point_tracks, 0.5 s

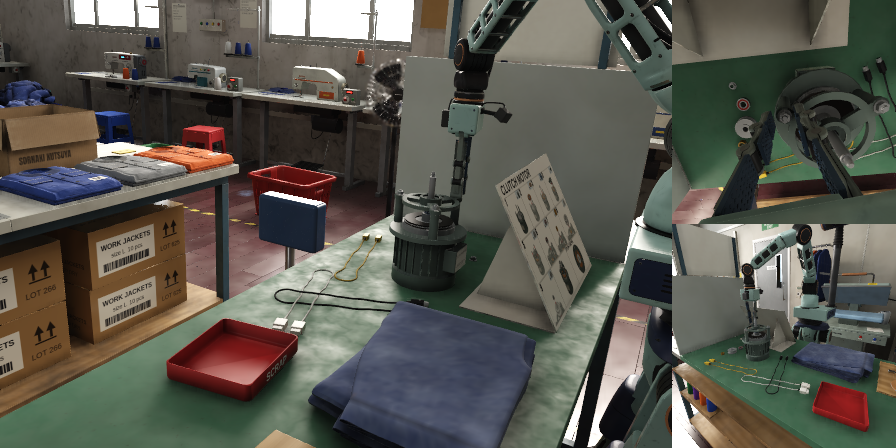R 272 -84 1311, -5 95 30, -37 26 -89, 28. Base. Camera 520, 5 -95 -31
0: (464.0, 131.3, 1.275)
1: (459.6, 183.1, 1.332)
2: (455.7, 187.5, 1.289)
base: (0.000, 0.000, 0.000)

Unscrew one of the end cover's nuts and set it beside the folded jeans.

0: (463.7, 131.3, 1.274)
1: (459.6, 184.6, 1.318)
2: (455.4, 186.0, 1.302)
